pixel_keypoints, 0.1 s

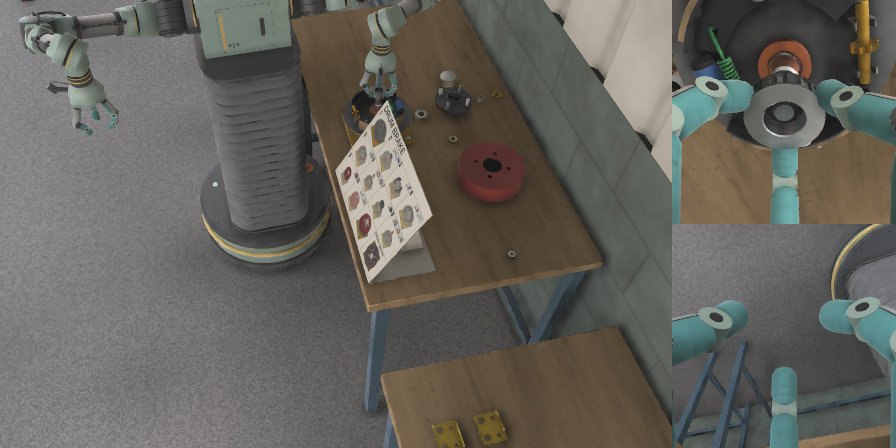R -644 -272 1776, 0 61 79, 59 -64 49, 50, tips 0 -33 147, 29 16 147, -29 17 147. L 133 -415 2022, 1 61 79, -89 37 -28, 42, tips 0 29 146, 25 -15 146, -25 -14 146. Base. Camera 1518, 0 -61 -80

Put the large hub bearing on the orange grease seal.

R250299500252361499274338501t500500500i500500500m501500500 L544263511535311511548305509t500484494i480512491m521510491 B500500500
